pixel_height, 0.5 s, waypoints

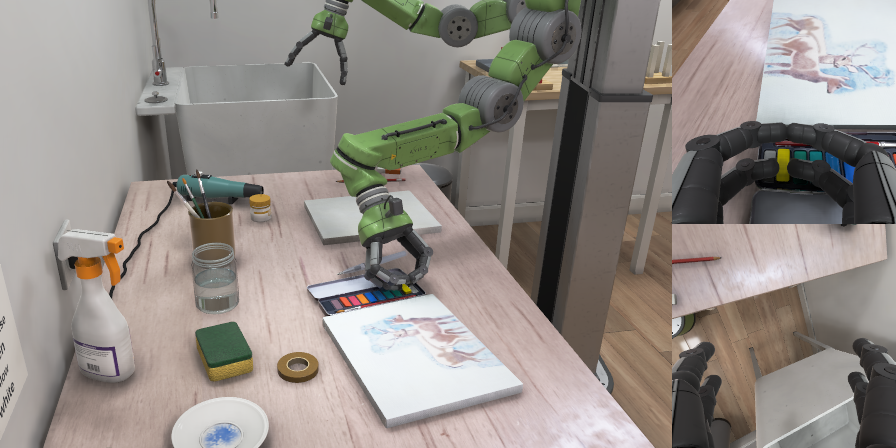R -51 348 1693, -31 95 -9, -95 -30 10, 126, tips 18 -74 147, 18 74 147, -18 74 147, -18 -74 147. L 124 567 964, 35 72 -60, -91 13 -38, 0, tips 18 8 130, 18 -5 130, -18 -12 131, -18 11 131. Base. Camera 592, 0 42 91, 100 0 0

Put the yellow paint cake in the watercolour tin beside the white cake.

R316069244 L406286023500500500500t500500500i500503498m500505498r500495498
